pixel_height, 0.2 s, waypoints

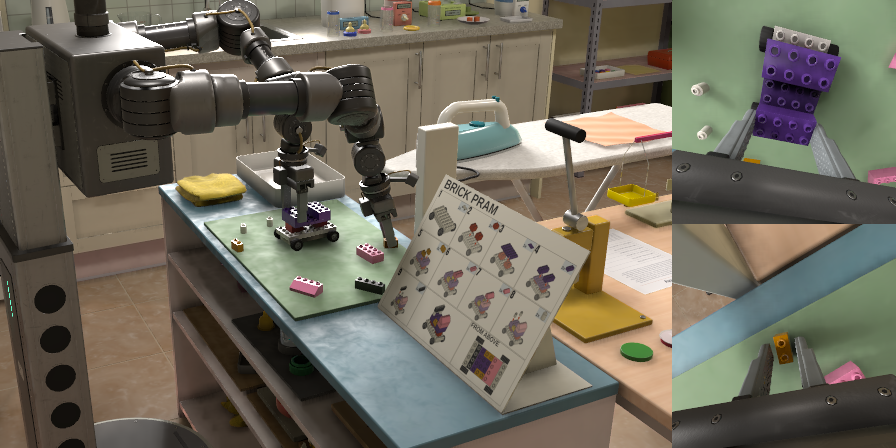R 124 811 1897, 25 97 5, 19 0 -98, 27. L -96 754 1921, 0 100 0, 52 0 -85, 62. Base. Camera 842, 0 38 93, 100 0 0

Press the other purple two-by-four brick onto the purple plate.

R388238031500500500473 L293211087500501500513 B500500500
